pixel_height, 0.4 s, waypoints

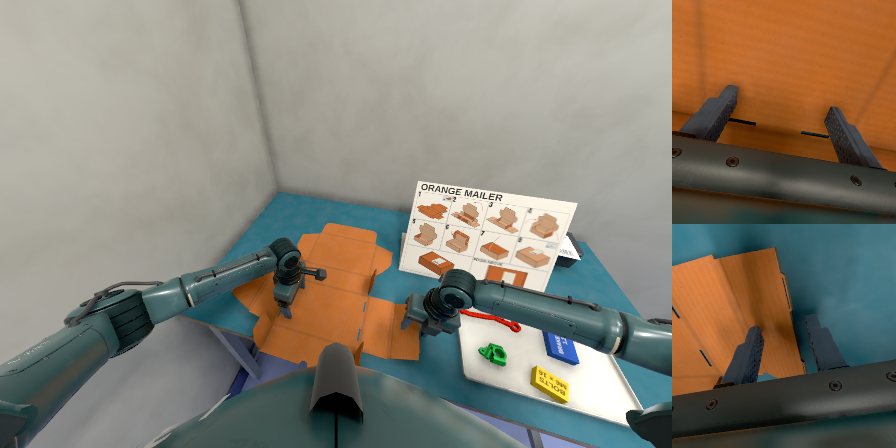R 206 597 256, -17 98 5, 94 18 -28, 45. L -122 615 349, 0 100 0, -28 0 -96, 90. Base. Head 0 42. Camera 630, 0 67 74, 100 0 0

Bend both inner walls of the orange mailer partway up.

R411326034500500500500 L294300008500500500501 B500500500 E501500
